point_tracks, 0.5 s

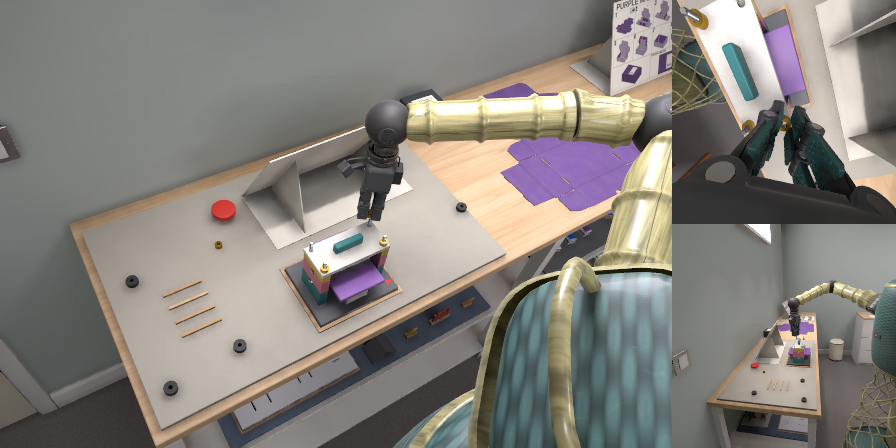R 73 -32 1191, -11 67 73, 6 -73 68, 13. Base. Camera 1097, 10 -62 -78
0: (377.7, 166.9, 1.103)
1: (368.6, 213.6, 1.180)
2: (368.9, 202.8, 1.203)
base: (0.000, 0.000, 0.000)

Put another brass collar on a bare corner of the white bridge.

0: (378.8, 168.9, 1.103)
1: (369.7, 213.0, 1.185)
2: (369.9, 206.4, 1.198)
